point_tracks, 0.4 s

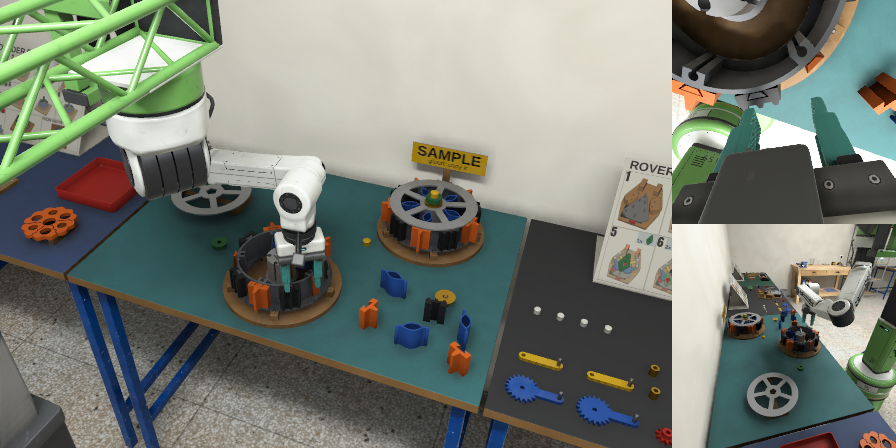R -72 121 1278, 0 80 60, 98 -13 17, 54. Base. Camera 984, 0 -80 -60
0: (298.4, 235.6, 1.206)
1: (283.4, 283.2, 1.271)
2: (317.9, 278.0, 1.284)
base: (0.000, 0.000, 0.000)

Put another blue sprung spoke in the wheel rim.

0: (355.3, 241.5, 1.193)
1: (340.8, 287.7, 1.262)
2: (368.3, 285.4, 1.267)
